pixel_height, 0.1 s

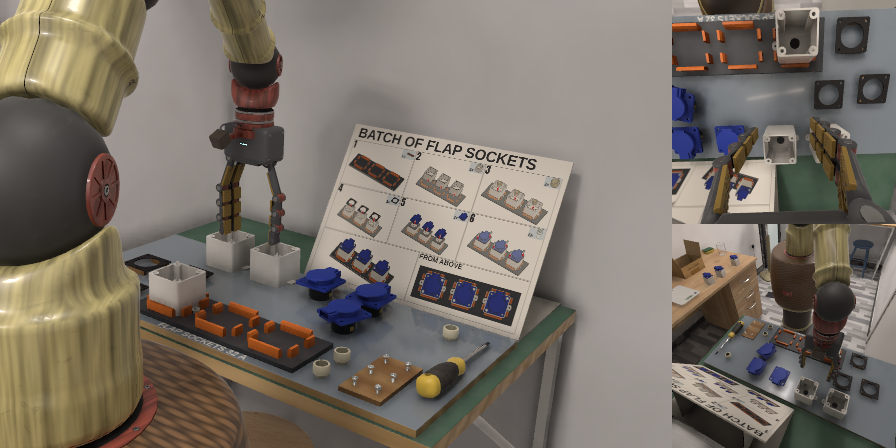R -122 442 1291, -1 100 -1, -83 0 56, 83. Camera 559, 1 31 95, 100 -5 0

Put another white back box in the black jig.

R269227110501500499500
